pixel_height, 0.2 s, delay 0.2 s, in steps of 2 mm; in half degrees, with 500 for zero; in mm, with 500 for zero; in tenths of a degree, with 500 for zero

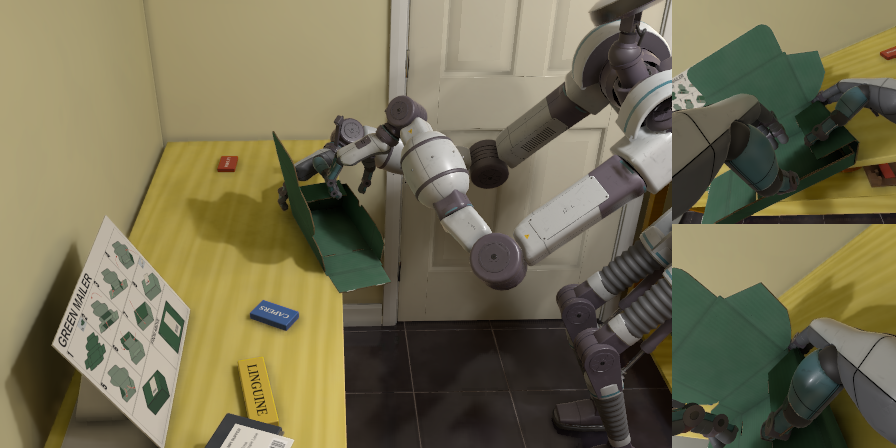R -86 1034 1829, 4 32 -95, -97 24 4, 119, tips 22 -10 152, 30 130 153, 6 130 154. L 25 985 1781, -12 99 7, 95 10 30, 50, tips 22 -23 154, 30 -93 155, 6 -93 155. Base. Camera 1902, -1 52 85, 100 1 0

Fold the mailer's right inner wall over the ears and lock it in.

R307195433500500500497t499502500i500499500m500500500 L349187458500500500501t500500500i500500500m500500500
